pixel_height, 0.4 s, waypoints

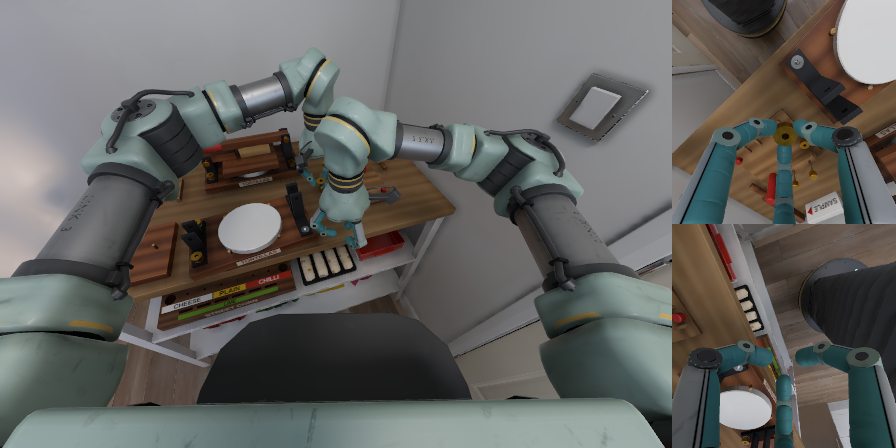R 16 399 301, 0 100 0, -47 0 -88, 28, tips 0 -22 132, 19 11 132, -19 11 132. L -38 382 472, 0 100 0, -99 0 -15, 22, tips 0 20 146, 16 -8 146, -16 -9 146. Base. Camera 555, 0 77 64, 100 0 0

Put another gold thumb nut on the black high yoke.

R343234155500500500499i500500500m500500500 L321179172500500500485t500492497i492506496m509507495 B458481532
